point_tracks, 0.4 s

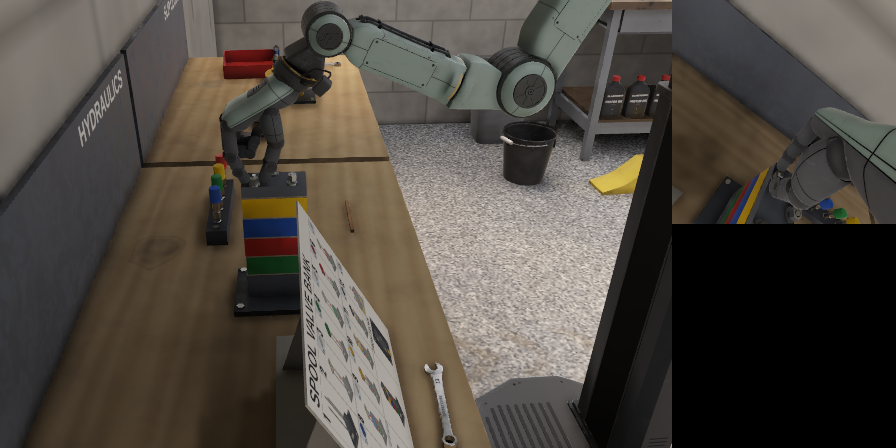R -137 -85 1086, 0 86 50, -100 3 -7, 4, tips 20 39 149, 21 72 150, 8 52 89, -13 48 80. Base. Camera 733, 1 -87 -50
0: (248.0, 103.0, 1.025)
1: (259.8, 171.8, 1.087)
2: (245.4, 172.2, 1.085)
3: (0.020, 0.039, 0.149)
4: (0.021, 0.072, 0.150)
5: (0.008, 0.052, 0.089)
6: (-0.013, 0.048, 0.080)
base: (0.000, 0.000, 0.000)

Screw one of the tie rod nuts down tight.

0: (248.5, 102.4, 1.027)
1: (260.2, 171.2, 1.088)
2: (245.6, 171.6, 1.086)
3: (0.020, 0.040, 0.149)
4: (0.021, 0.073, 0.150)
